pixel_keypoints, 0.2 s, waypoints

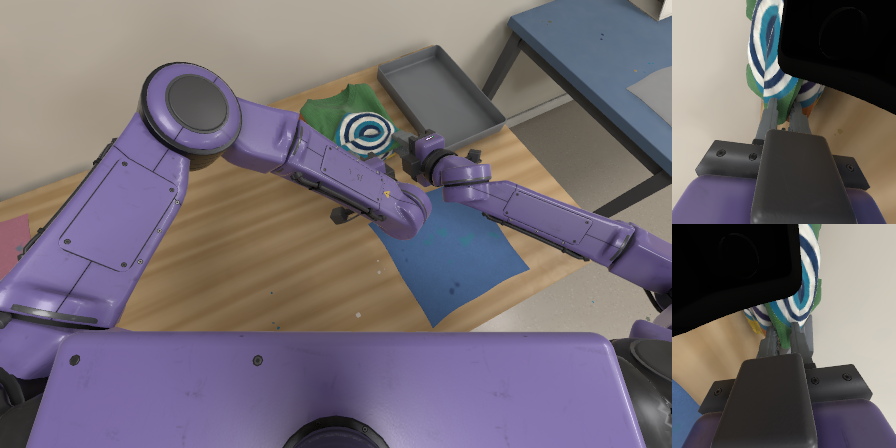R 141 -180 702, -39 -53 75, -21 -74 -64, 20. L 27 -131 681, -39 -53 75, 21 74 64, 20. Base. Head 0 66. Camera 654, 0 -41 -91

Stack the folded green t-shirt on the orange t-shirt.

R596408498563389498562364498 L539445496513419497510395497 B500500500 E500499
